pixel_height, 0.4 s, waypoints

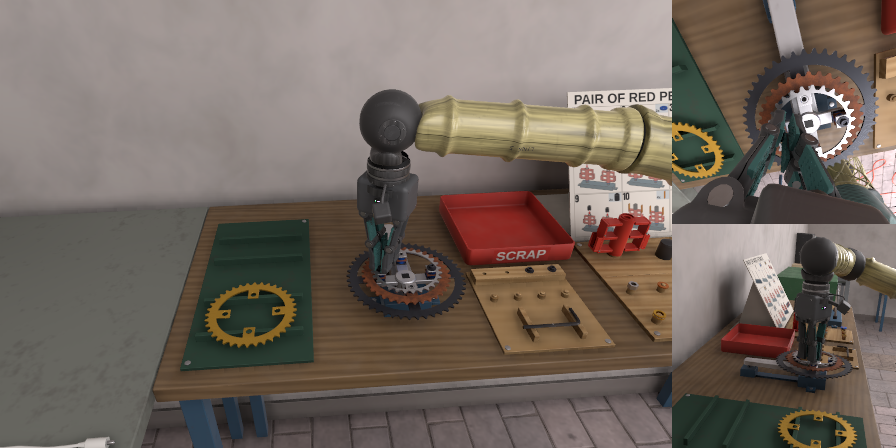R 72 463 614, 0 100 -1, 88 0 -48, 8. Camera 558, -1 55 84, 100 2 0

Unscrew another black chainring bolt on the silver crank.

R376254095501403500492
